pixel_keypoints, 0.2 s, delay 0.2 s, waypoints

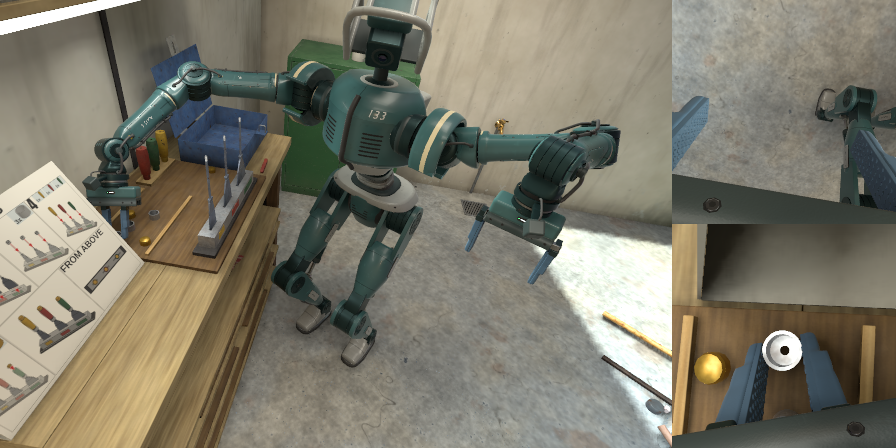R -558 25 956, -3 99 15, -98 0 -20, 27. L 307 67 697, -13 78 61, -80 -45 40, 110. Base. Camera 1481, 13 -78 -61

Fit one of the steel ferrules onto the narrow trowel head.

R286417477295489478286489481 L692474500 B500500500
